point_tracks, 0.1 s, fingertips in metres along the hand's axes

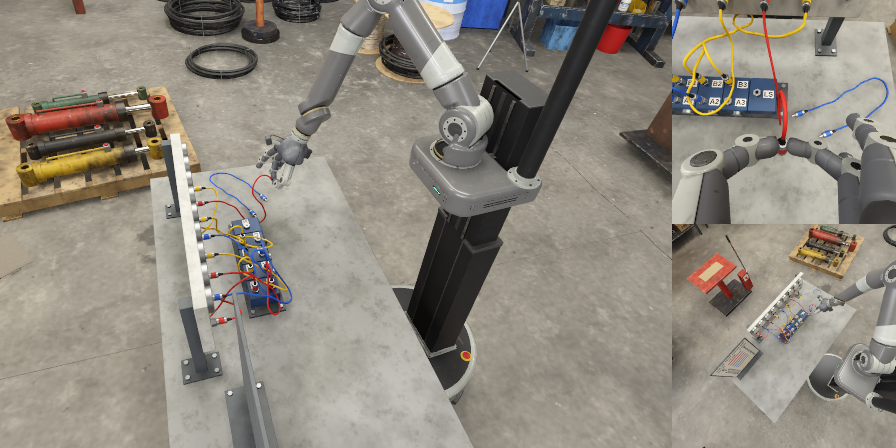R -207 -143 1532, -51 72 46, -31 -66 69, 8, tips 0 -18 159, 30 91 178, 0 13 161, -30 91 178. Base. Camera 1989, 8 -72 -69
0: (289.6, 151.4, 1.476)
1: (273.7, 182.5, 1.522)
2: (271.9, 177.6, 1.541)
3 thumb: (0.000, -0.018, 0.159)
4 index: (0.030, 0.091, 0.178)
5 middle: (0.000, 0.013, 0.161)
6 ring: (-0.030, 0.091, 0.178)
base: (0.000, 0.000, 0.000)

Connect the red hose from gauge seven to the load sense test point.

0: (288.9, 151.6, 1.470)
1: (270.5, 181.2, 1.515)
2: (269.2, 177.6, 1.529)
3 thumb: (0.000, -0.005, 0.150)
4 index: (0.030, 0.094, 0.177)
5 middle: (0.000, -0.006, 0.149)
6 ring: (-0.030, 0.093, 0.177)
